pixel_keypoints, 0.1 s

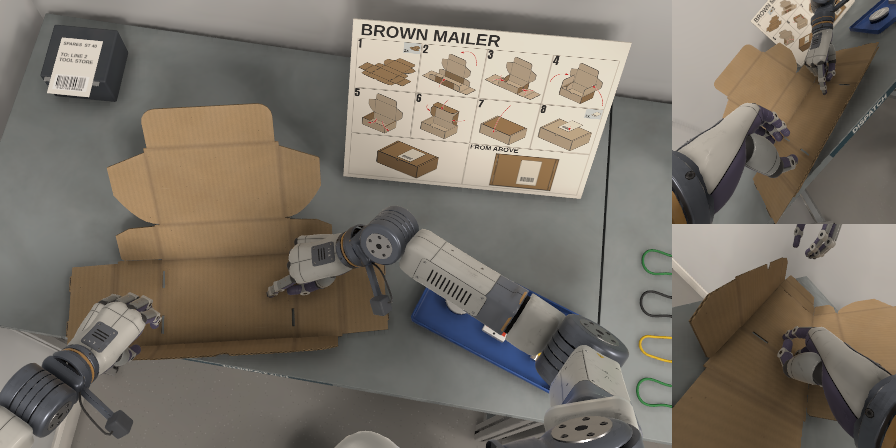R -48 101 1286, -14 34 93, -99 3 -16, 0, tips 32 78 94, 29 110 121, 5 40 64, -10 38 59, -22 37 55. L -293 169 1140, 8 17 98, -48 87 -11, 32, tips 16 -23 125, 21 -70 125, 4 -70 125, -12 -70 122, -28 -73 109. Camera 1245, -1 -33 -94

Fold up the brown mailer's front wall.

R479561508480590508468592508t501500500i498480505m500500500r500500500l500500500 L263646503285675502304637502t500500500m500500500r500500500l500500500
